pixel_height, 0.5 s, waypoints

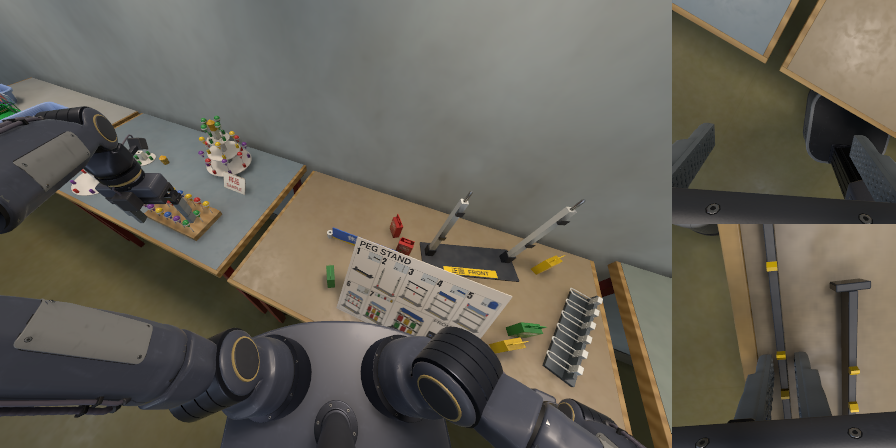R 498 816 -68, 1 100 0, 42 0 91, 16. L -411 429 327, 0 100 0, 100 0 0, 110. Base. Head 0 54. Camera 831, 0 81 58, 100 0 0

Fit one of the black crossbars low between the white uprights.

R515413019500500500484 L165216402 B500500500 E500500
